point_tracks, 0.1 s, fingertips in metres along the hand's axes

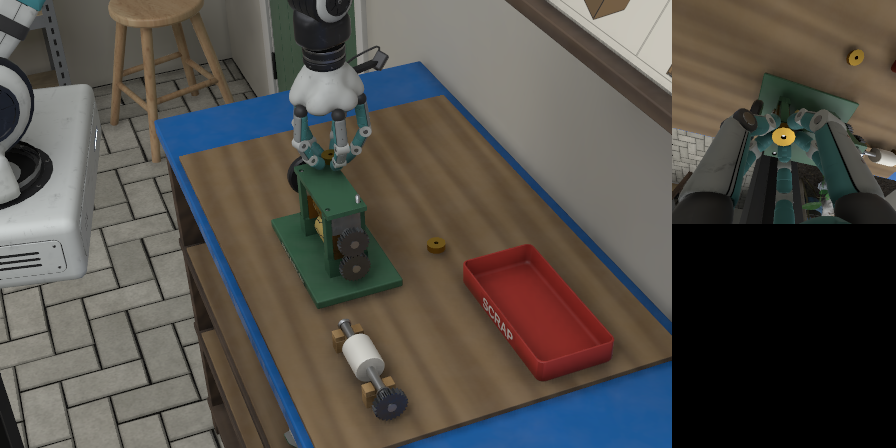R -8 -102 1581, 5 81 58, -28 57 -77, 26, tips 0 -21 147, 20 -6 147, 12 17 146, -12 18 147, -20 -7 147. Base. Camera 986, -6 -81 -58
0: (325.0, 80.1, 1.511)
1: (334.2, 145.1, 1.599)
2: (325.3, 161.5, 1.563)
3 thumb: (0.000, -0.021, 0.147)
4 index: (0.020, -0.006, 0.147)
5 middle: (0.012, 0.017, 0.146)
6 ring: (-0.012, 0.018, 0.147)
7 little: (-0.020, -0.007, 0.147)
base: (0.000, 0.000, 0.000)

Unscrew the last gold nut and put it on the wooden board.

0: (324.6, 80.1, 1.511)
1: (332.6, 148.0, 1.592)
2: (326.4, 158.7, 1.569)
3 thumb: (0.000, -0.020, 0.147)
4 index: (0.017, -0.005, 0.147)
5 middle: (0.010, 0.013, 0.146)
6 ring: (-0.012, 0.017, 0.147)
7 little: (-0.016, -0.005, 0.147)
